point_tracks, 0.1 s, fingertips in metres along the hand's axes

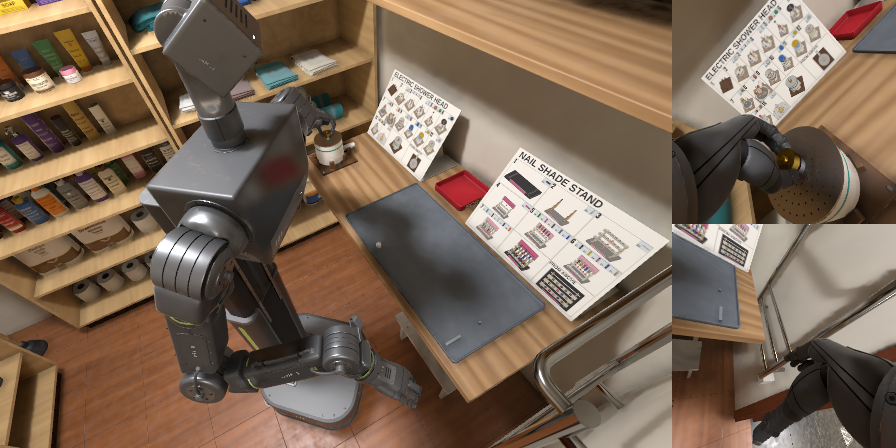R 126 351 723, 11 65 75, 96 14 -26, 81, tips 13 -10 103, 18 89 104, 3 90 105, -11 90 102, -24 88 86. L -40 -379 1365, 9 66 75, -93 33 -17, 22, tips 12 -24 104, 19 -59 105, 5 -59 105, -8 -35 48, -18 -35 43. Base. Camera 925, -11 -65 -75
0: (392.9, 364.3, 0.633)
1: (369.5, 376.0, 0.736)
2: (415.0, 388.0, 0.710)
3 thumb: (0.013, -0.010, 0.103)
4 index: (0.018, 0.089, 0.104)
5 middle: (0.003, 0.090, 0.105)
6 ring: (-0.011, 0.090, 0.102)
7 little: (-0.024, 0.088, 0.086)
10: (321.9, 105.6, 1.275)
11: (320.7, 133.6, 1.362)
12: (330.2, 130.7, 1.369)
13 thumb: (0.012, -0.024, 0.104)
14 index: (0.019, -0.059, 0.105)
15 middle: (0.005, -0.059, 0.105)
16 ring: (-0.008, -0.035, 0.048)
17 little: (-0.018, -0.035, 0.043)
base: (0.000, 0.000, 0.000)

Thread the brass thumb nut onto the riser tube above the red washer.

0: (393.0, 364.1, 0.633)
1: (369.5, 375.8, 0.736)
2: (415.0, 387.8, 0.710)
10: (322.0, 105.5, 1.274)
11: (322.8, 132.0, 1.366)
12: (329.2, 131.8, 1.362)
13 thumb: (0.014, -0.036, 0.101)
14 index: (0.019, -0.053, 0.104)
15 middle: (0.005, -0.054, 0.104)
